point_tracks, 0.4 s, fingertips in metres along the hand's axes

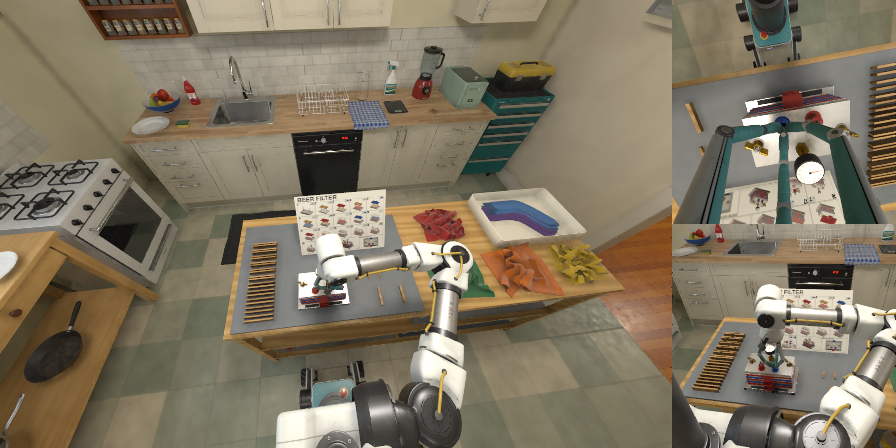R -30 245 884, -4 59 81, -83 -47 29, 8, tips 0 -11 199, 8 5 200, -9 5 200. Base. Camera 1001, 0 -61 -80
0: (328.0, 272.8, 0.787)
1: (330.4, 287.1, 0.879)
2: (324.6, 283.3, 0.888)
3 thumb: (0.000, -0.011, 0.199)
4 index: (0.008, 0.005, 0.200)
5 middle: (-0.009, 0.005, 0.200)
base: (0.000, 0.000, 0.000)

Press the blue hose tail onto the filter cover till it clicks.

0: (328.3, 275.1, 0.802)
1: (329.8, 288.5, 0.896)
2: (325.7, 285.8, 0.902)
3 thumb: (0.000, 0.001, 0.195)
4 index: (-0.009, -0.006, 0.193)
5 middle: (0.008, -0.005, 0.192)
